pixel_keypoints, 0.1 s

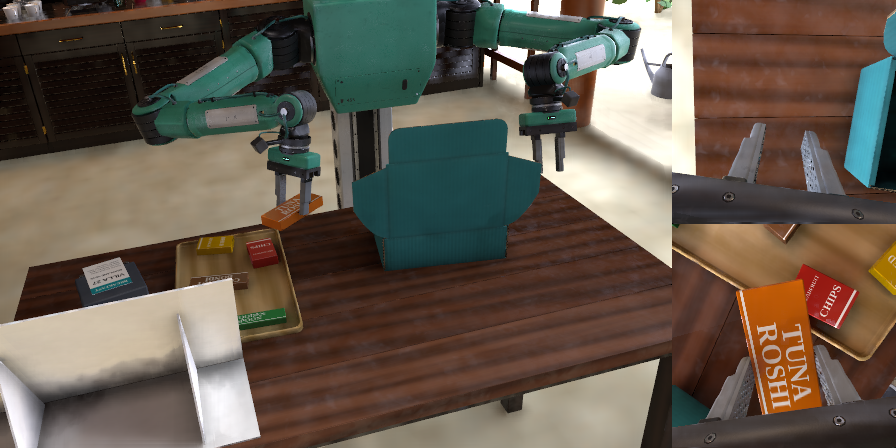R -94 -40 1391, -5 94 32, -79 -24 57, 55. L 468 -125 1416, 9 98 15, -99 10 -4, 35. Base. Camera 749, -7 -88 -48

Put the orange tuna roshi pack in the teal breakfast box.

R484380507498464511470459500 L708331500698416500723412500 B500500500
